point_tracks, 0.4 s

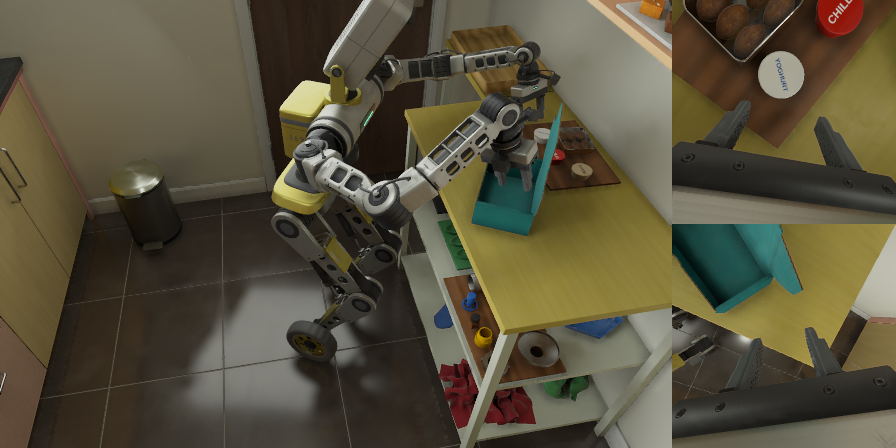R 405 -95 1173, 38 62 68, 72 26 -64, 50. L 623 -334 1660, 22 86 47, -84 41 -35, 78. Base. Camera 1043, -4 -70 -72
0: (505.5, 142.6, 1.091)
1: (499.5, 178.0, 1.196)
2: (528.6, 184.4, 1.151)
10: (527.8, 81.7, 1.604)
11: (518.6, 123.8, 1.643)
12: (540.3, 113.4, 1.677)
base: (0.000, 0.000, 0.000)

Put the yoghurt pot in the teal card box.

10: (530.5, 85.0, 1.589)
11: (526.9, 127.8, 1.625)
12: (541.5, 113.8, 1.674)
